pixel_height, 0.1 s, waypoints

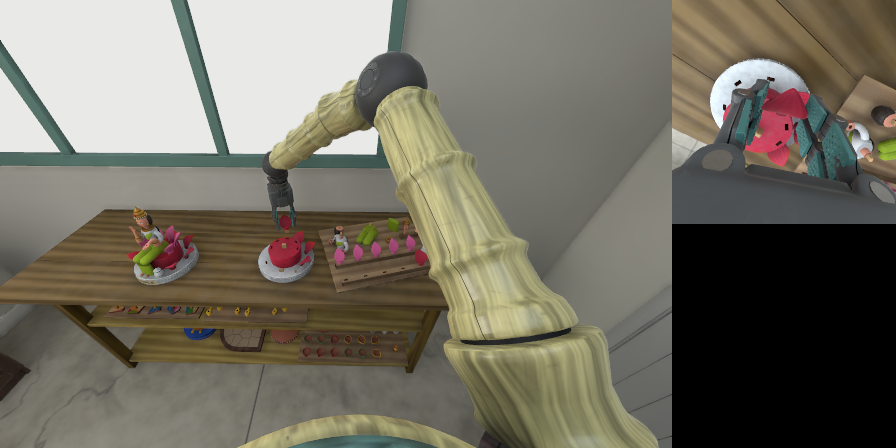R -194 562 740, 1 100 -2, 94 -1 35, 45. Base. Head -19 38. Camera 701, 0 61 79, 100 0 0

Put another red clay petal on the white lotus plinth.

R279226104501504501491 B500500500 E502500
